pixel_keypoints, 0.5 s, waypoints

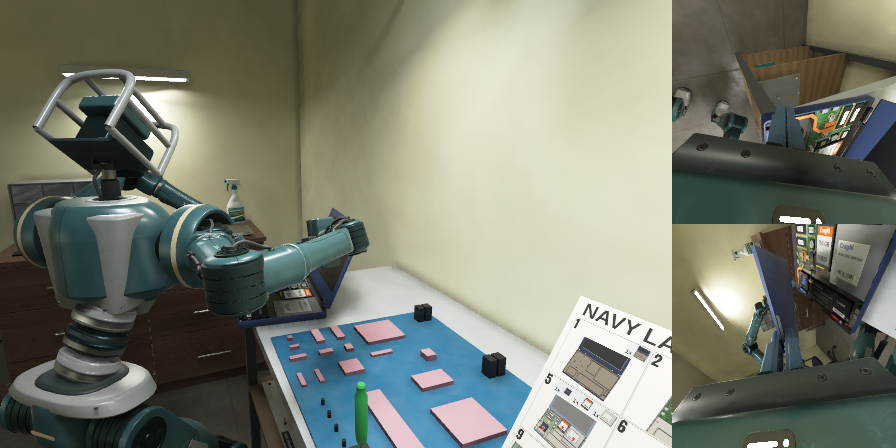R -83 56 972, -56 14 82, 13 99 -8, 5. L -322 169 1365, 42 89 20, 90 -43 -3, 0. Base. Camera 490, -1 -98 -21

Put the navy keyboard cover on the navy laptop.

R493501485465503486466514487 L390519500410561498402567498 B501500500
